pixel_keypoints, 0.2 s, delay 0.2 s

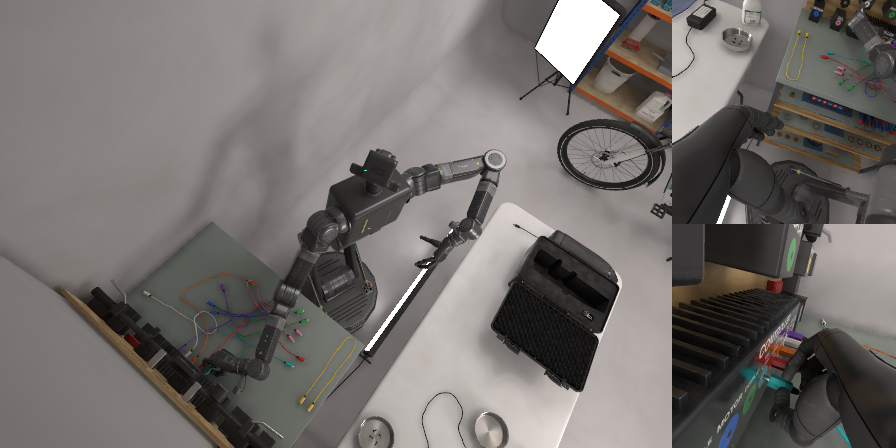R -495 567 1555, -69 49 53, -66 -73 -18, 1, tips 18 35 107, 18 58 109, 6 45 62, -10 43 56, -22 42 51. L 351 113 1668, -76 0 65, 21 -95 24, 96, tips 15 12 123, 21 -106 124, 4 -106 125, -13 -107 122, -28 -104 102. Base. Camera 1720, 13 -47 -87

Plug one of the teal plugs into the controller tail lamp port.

R390703499374720494372717496t505530477i508471472m500500500r500500500l500500500 L609541500585519500580559500 B500500500
